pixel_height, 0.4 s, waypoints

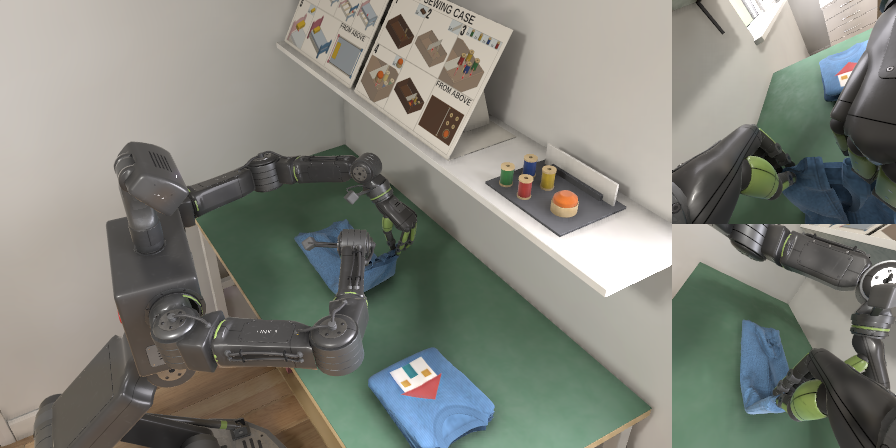R -31 1093 1320, -6 98 17, 8 -17 98, 0, tips 12 42 124, 21 48 125, 3 51 127, -12 47 122, -28 49 109. L 94 1094 1381, -5 100 -5, -84 -1 54, 0, tips 16 -37 125, 22 -52 126, 3 -47 126, -12 -47 122, -27 -49 110. Base. Camera 1239, -3 59 81, 100 6 0

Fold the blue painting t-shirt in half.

R339246176502497501501t508535480i498480490m502487492r500500500l500500500 L387229176507500502500t504463481i496522490m502511494r500500500l500500500 B500500500
